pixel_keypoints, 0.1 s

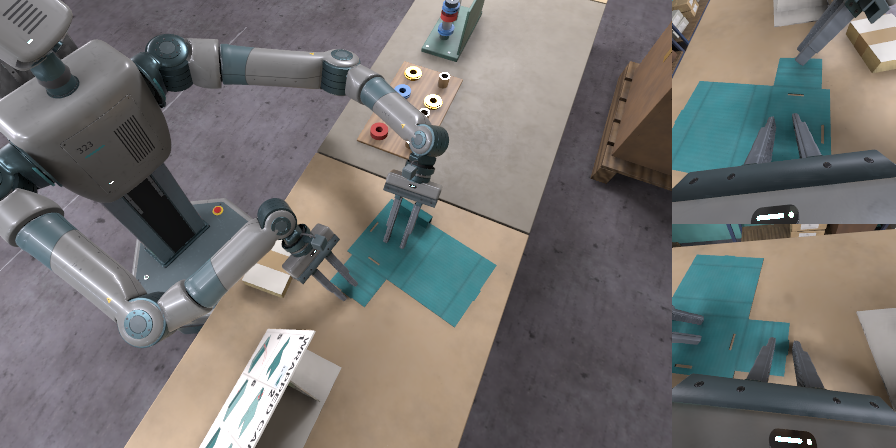R 24 153 997, 56 64 53, -62 75 -24, 32. L 150 40 1053, -24 89 37, -91 -34 22, 32. Base. Camera 1855, -4 -47 -88

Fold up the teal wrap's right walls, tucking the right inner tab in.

R480551504516583504502608504 L572462516546520516568533514 B500500500
